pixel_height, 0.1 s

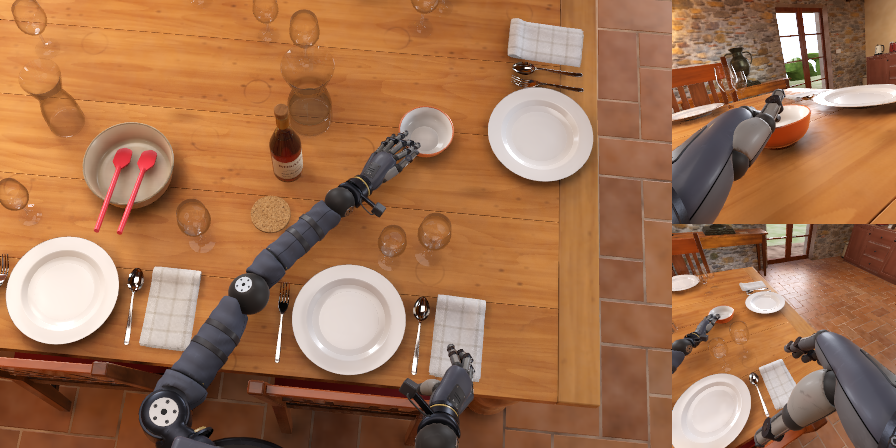R 178 1648 339, -33 84 43, 79 -1 62, 96, tips 15 -12 123, 21 106 124, 4 106 125, -13 107 122, -28 104 102. L 182 2029 924, 67 71 22, -29 52 -80, 0, tips 56 -103 74, 22 -116 120, 5 -112 123, -16 -135 107, -38 -118 90. Camera 2056, 0 93 36, 100 0 0

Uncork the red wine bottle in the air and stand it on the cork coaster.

R429369408 L406170027t501500500i500498499m499503502r500500500l499499500
